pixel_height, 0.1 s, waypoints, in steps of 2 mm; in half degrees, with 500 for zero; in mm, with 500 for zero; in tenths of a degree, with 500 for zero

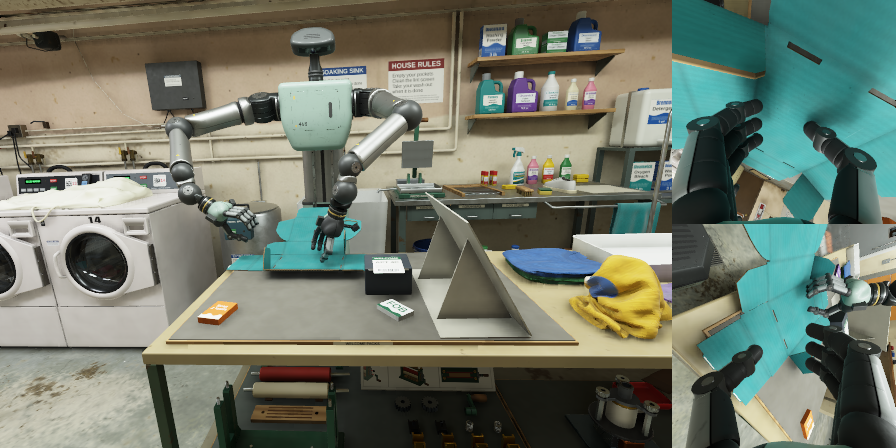R -318 289 1115, 81 57 -11, 52 -80 -30, 50, tips 0 -34 145, 23 33 146, 0 33 146, -23 33 146. L -63 362 1073, -36 90 22, 18 30 -94, 48, tips 0 32 144, 23 -33 146, 0 -33 146, -23 -33 147. Base. Camera 1222, -1 24 97, 100 4 0

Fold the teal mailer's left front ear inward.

R252236451501500499501t500501500i500499500m500500500r500500500 L322254425501500500526t500527501i500500500m500500500r500500500 B499500500
